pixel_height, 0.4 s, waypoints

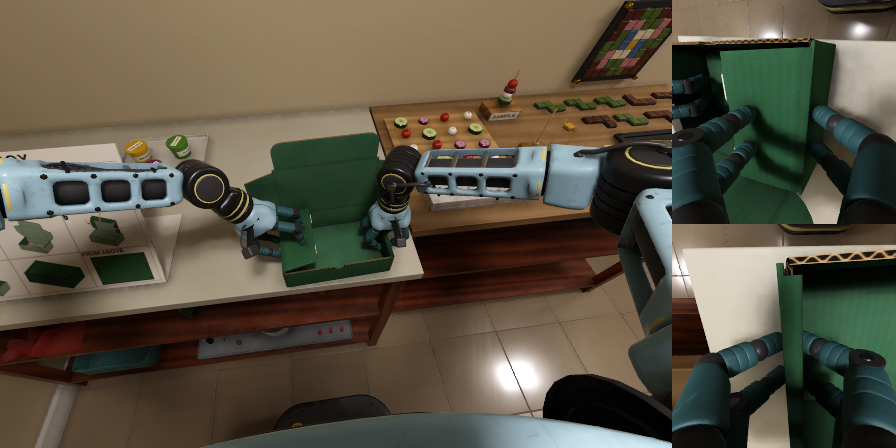R 112 578 368, 0 100 0, -99 0 -13, 4, tips 19 -5 124, 19 15 128, -19 17 128, -19 -2 129. L -103 523 331, 49 87 8, -86 49 -15, 48, tips 19 32 131, 19 -32 131, -19 -34 131, -19 32 131. Base. Head -7 55. Camera 603, 0 81 58, 100 0 0

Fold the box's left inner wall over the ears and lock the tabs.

R382240018499499500496t500506497i500475487m500474486r500532475 L289240070494500533499t500500500i500501500m500501500r500500500 B500500500
